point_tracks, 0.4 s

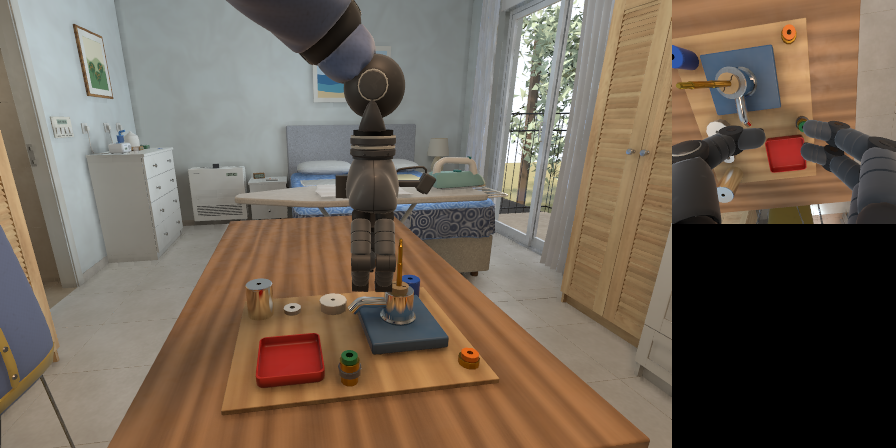R 50 80 517, 1 96 29, -5 29 -96, 42, tips 0 -33 159, 15 31 160, -15 32 160. Base. Camera 1197, -1 -96 -28
0: (370.7, 197.6, 0.482)
1: (368.1, 268.2, 0.547)
2: (369.7, 286.6, 0.487)
3: (0.000, -0.033, 0.159)
4: (0.015, 0.031, 0.160)
5: (-0.015, 0.032, 0.160)
base: (0.000, 0.000, 0.000)

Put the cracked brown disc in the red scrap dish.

0: (394.7, 162.8, 0.532)
1: (392.9, 231.4, 0.596)
2: (390.7, 243.9, 0.537)
3: (0.000, -0.034, 0.159)
4: (0.015, 0.032, 0.160)
